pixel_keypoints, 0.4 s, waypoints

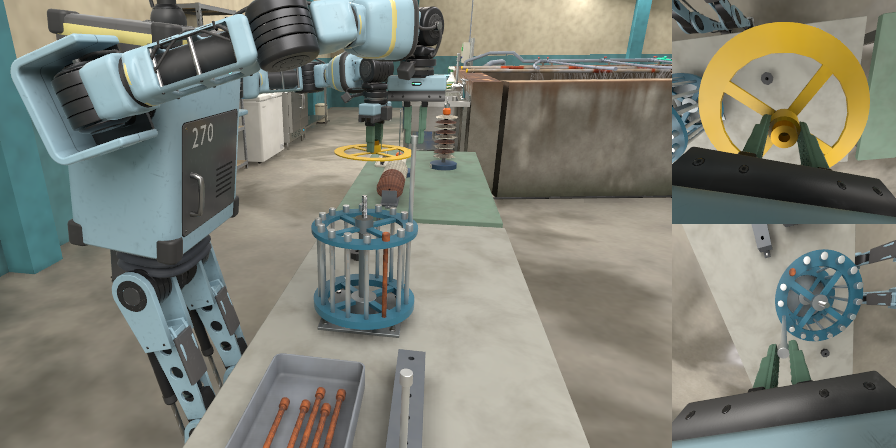R 161 -178 959, 1 94 34, -98 -5 18, 15. L 108 -218 1322, 0 94 35, 51 -30 81, 37. Base. Camera 571, -1 -94 -34

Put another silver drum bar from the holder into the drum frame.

R577371544578456544569455541 L538318499540381497533385502 B500500500
